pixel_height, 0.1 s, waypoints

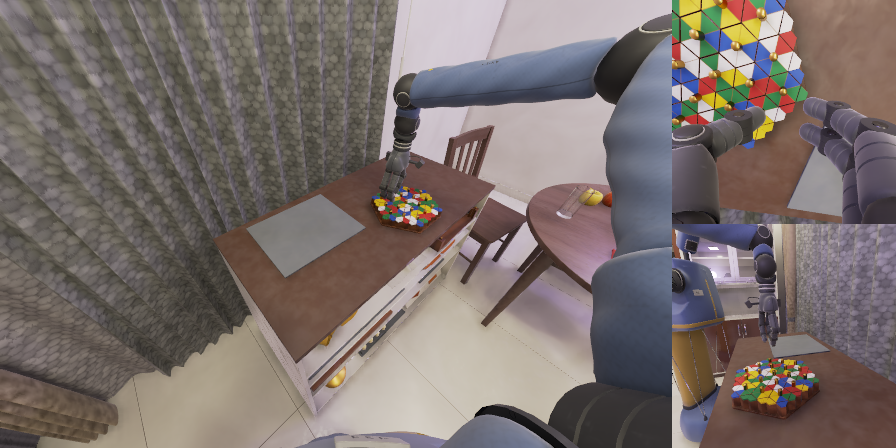R 218 522 752, -2 100 -3, -61 -3 -80, 38, tips 0 -32 177, 15 30 178, -15 29 177. Base. Head -10 42. Camera 662, 0 67 74, 100 0 0

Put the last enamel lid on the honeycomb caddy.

R394178200500501500501t500499500i500501500m500500500 B500500500 E504499
